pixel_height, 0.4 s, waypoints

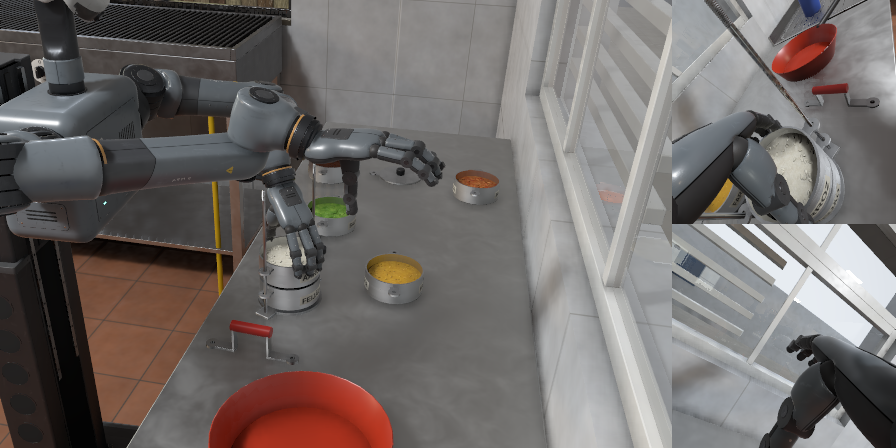R 97 406 855, 58 81 -10, 76 -58 -30, 96, tips 17 -27 115, 31 120 115, 6 121 116, -19 121 112. L -75 663 1098, -4 100 4, -58 -6 81, 96, tips 17 16 120, 30 -111 120, 6 -114 122, -18 -108 121. Base. Camera 764, 2 47 88, 100 -3 0

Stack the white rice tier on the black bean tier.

R393191358t501500499i500500499m500500500r500500500 L285257094500499500500t498472504i500523506m499521503r500509502 B500500500
